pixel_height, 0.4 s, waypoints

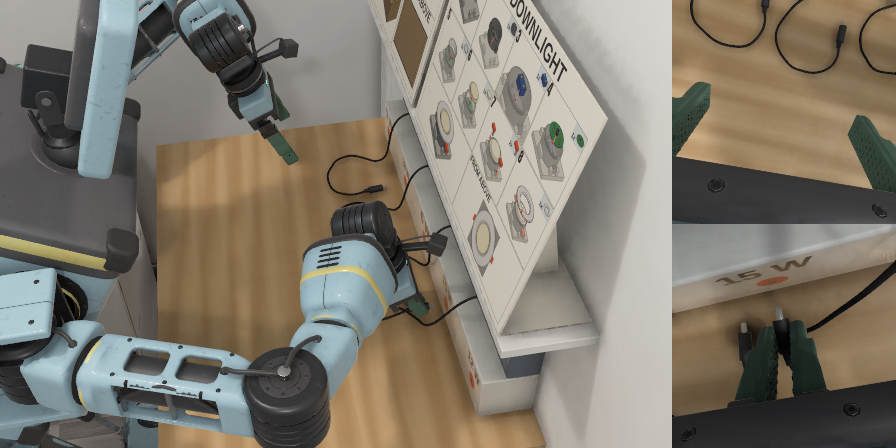R 96 1022 862, 42 91 8, 16 1 -99, 12. L -114 870 1111, 41 91 7, 16 0 -99, 110. Camera 1067, -2 70 72, 100 3 0

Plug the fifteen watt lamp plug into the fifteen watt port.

R430300048497500504489 L285133198
